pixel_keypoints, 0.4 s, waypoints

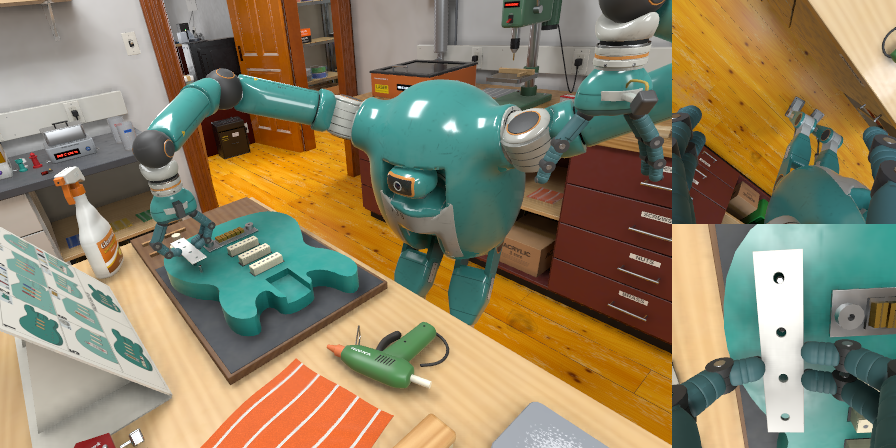R -320 59 894, 10 85 51, 77 -39 51, 25, tips 0 -23 130, 12 20 130, -12 20 130. L 386 -78 608, 11 87 47, -99 3 16, 126, tips 0 75 145, 12 -74 147, -12 -74 147. Base. Camera 1397, -11 -87 -48

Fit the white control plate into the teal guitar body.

R341470499347545506361536499t500506496i500494497m500495499 L775296500706424500812416500 B500501500
